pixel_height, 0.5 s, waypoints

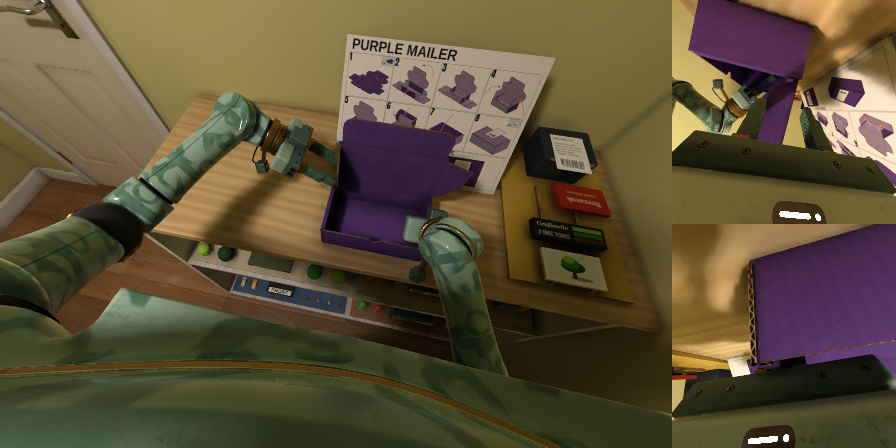R 204 545 297, 13 77 62, -98 -1 21, 9. L -7 451 378, 85 50 -19, 21 1 98, 48. Base. Camera 571, 0 88 48, 100 0 0

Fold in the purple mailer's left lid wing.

R422223025501500499491 L347166120500502500499 B500500500
